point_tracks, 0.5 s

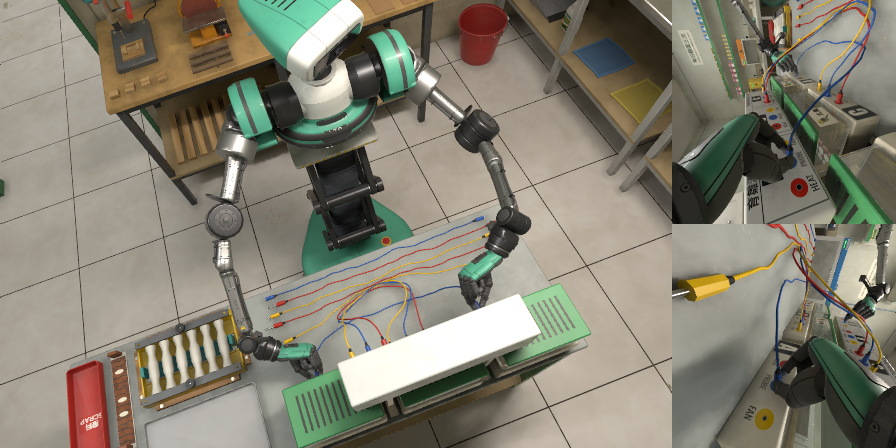R -53 425 1279, 52 85 12, 83 -53 15, 0, tips 17 36 123, 16 56 125, 7 45 62, -10 43 56, -22 42 51. L 350 198 1124, 17 98 13, 99 -17 -4, 0, tips 17 -38 124, 16 -58 125, 7 -45 63, -10 -43 56, -22 -42 51. Base. Camera 1370, -12 -45 -88
0: (293.4, 340.0, 1.265)
1: (313.1, 377.1, 1.278)
2: (319.1, 372.9, 1.281)
3: (0.017, 0.036, 0.123)
4: (0.016, 0.056, 0.125)
5: (0.007, 0.045, 0.062)
6: (-0.010, 0.043, 0.056)
7: (-0.022, 0.042, 0.051)
10: (470.9, 256.2, 1.108)
11: (481.3, 302.7, 1.124)
12: (473.2, 304.0, 1.124)
13: (0.017, -0.038, 0.124)
14: (0.016, -0.058, 0.125)
15: (0.007, -0.045, 0.063)
16: (-0.010, -0.043, 0.056)
17: (-0.022, -0.042, 0.051)
base: (0.000, 0.000, 0.000)

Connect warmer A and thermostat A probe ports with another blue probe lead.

0: (295.2, 337.4, 1.275)
1: (312.5, 376.0, 1.283)
2: (319.5, 371.7, 1.286)
3: (0.017, 0.033, 0.124)
4: (0.017, 0.058, 0.126)
10: (467.0, 255.5, 1.117)
11: (480.4, 301.6, 1.128)
12: (471.9, 303.4, 1.128)
13: (0.016, -0.036, 0.124)
14: (0.016, -0.060, 0.126)
17: (-0.022, -0.042, 0.050)
